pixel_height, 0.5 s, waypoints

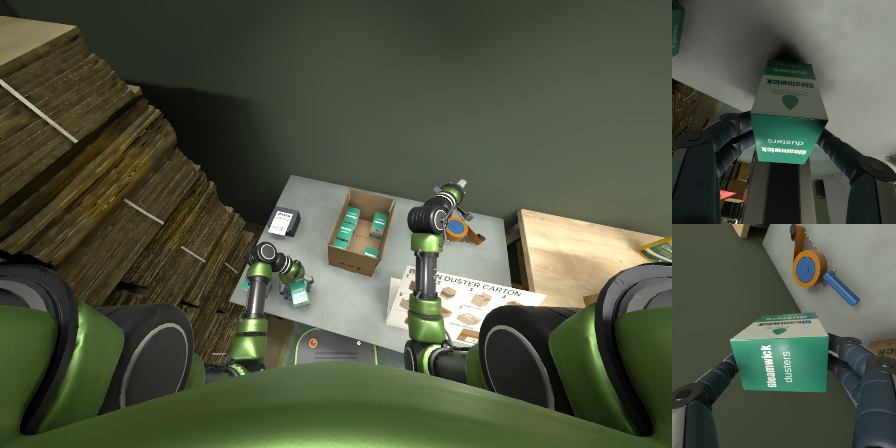R 371 600 447, 44 71 54, -56 69 -45, 77, tips 0 -48 146, 12 46 147, -12 46 147. L -144 878 205, 12 91 -39, 96 0 29, 53, tips 0 37 145, 12 -34 147, -12 -34 147. Base. Head 0 60. Camera 963, 0 87 50, 100 0 0

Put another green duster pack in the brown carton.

R462198364504513507485t500510500i500492500m500492500 L294277133518522515483t500488499i500507499m500507499 B500500500
